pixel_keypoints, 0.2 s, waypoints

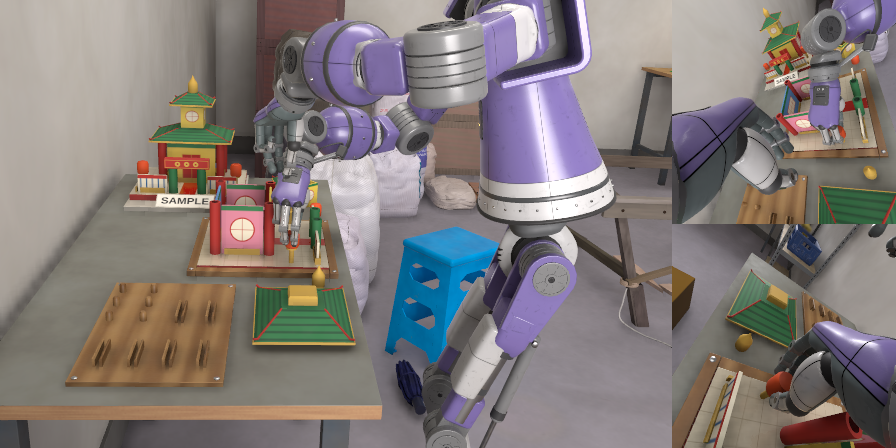R -87 24 1409, -10 94 32, -18 30 -94, 21, tips 15 29 125, 24 66 125, 6 65 125, -10 43 56. L -94 -97 1224, -5 94 34, 56 30 -77, 19, tips 15 -30 124, 23 -64 125, 7 -64 125, -10 -40 66. Base. Camera 1346, 5 -94 -33

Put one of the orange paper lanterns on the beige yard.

R461430500458511502453522498t500499500i500502500m500502500r500500500 L447312500452420498438410502t500500500i500500500r500500499
